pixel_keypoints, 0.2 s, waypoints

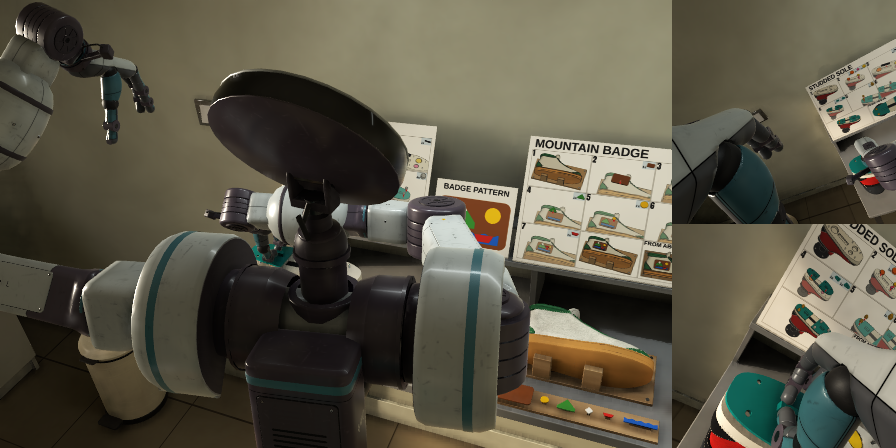R -148 77 1698, 12 80 59, 50 -56 66, 0, tips 24 44 133, 27 69 136, 9 56 79. L -421 -213 1354, 10 82 56, -24 56 -79, 119, tips 21 14 152, 30 -130 154, 6 -130 154. Base. Camera 1216, -10 -82 -56

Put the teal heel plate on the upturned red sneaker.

R433488501440548501444541501t502509497i502490495m500500500 L277259500 B500500500
